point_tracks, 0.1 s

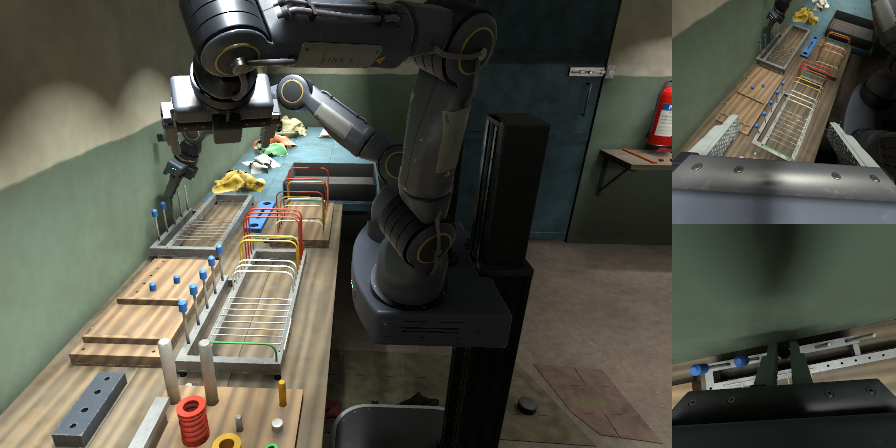R -508 -99 1359, -49 77 41, 16 -39 91, 14. L -159 -115 614, -25 30 92, 94 -13 30, 110. Base. Camera 1445, 0 -92 -39
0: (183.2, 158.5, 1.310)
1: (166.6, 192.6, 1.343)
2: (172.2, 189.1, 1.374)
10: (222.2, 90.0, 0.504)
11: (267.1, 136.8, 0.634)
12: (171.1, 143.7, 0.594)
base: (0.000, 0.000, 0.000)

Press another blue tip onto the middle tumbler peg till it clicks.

0: (183.5, 160.6, 1.312)
1: (168.1, 193.9, 1.353)
2: (171.3, 191.8, 1.371)
